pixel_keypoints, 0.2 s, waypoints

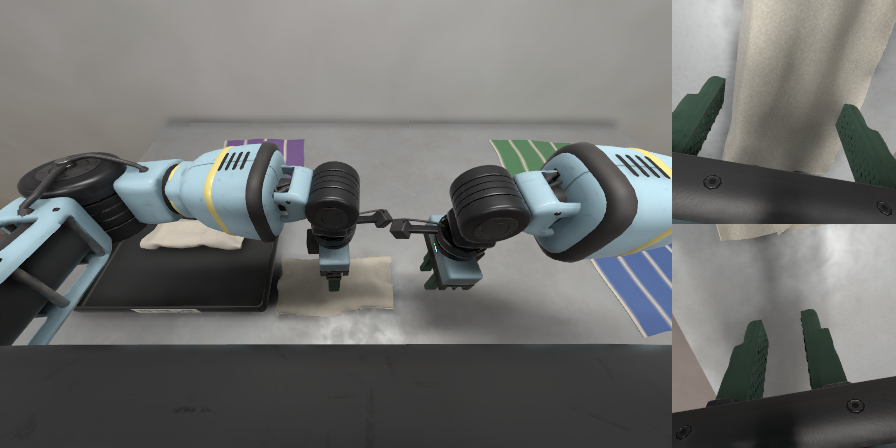R 178 99 448, 0 58 81, -1 -81 58, 26. L -5 84 482, -1 58 82, 4 82 -57, 83. Base. Head 0 55. Camera 1312, 0 -57 -82

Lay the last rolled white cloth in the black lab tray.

R619524503596590502590557502 L499509506 B500500500 E500500
